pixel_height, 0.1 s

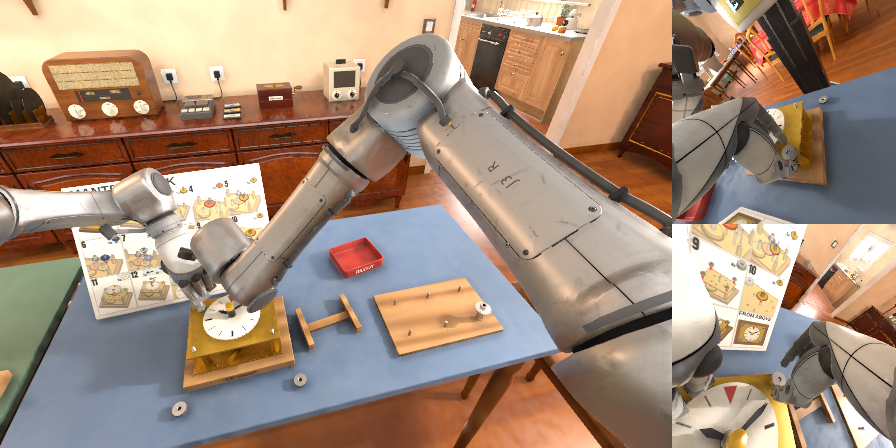R -149 534 481, -1 100 2, 33 -2 94, 19, tips 15 26 134, 16 76 136, 7 47 80, -11 44 71. L -290 534 437, 3 100 -1, -70 3 71, 19, tips 15 -26 134, 16 -75 136, 7 -47 78, -11 -43 71. Base. Camera 637, 0 61 79, 100 0 0

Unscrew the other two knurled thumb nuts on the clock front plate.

R265286098501536498499t500501500i500500500m500500500r500500500 L194300098498536501501t500500500i500501500m500500502r500500500 B500500500
